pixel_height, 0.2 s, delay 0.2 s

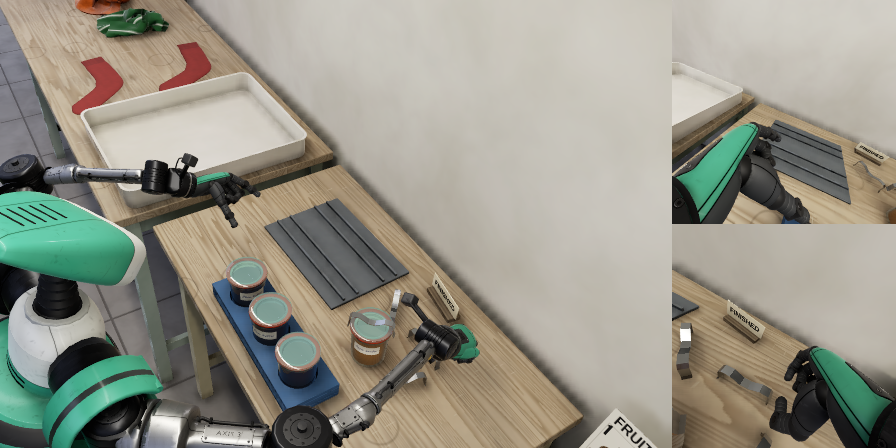R 290 1121 820, -11 98 19, 84 -1 55, 14, tips 17 27 106, 18 67 108, 6 44 74, -10 40 66, -21 39 60. L -166 988 1123, 72 63 -28, -37 0 -93, 71, tips 15 12 123, 15 -105 123, 6 -44 74, -9 -40 66, -21 -39 60. Base. Camera 1186, 3 68 74, 100 -5 0

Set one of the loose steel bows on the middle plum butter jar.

R444357056501502503501t500499500i500501500m500500500r500500499l500500500 L244207198500500500499t500500500m500500500l500500500 B500500500
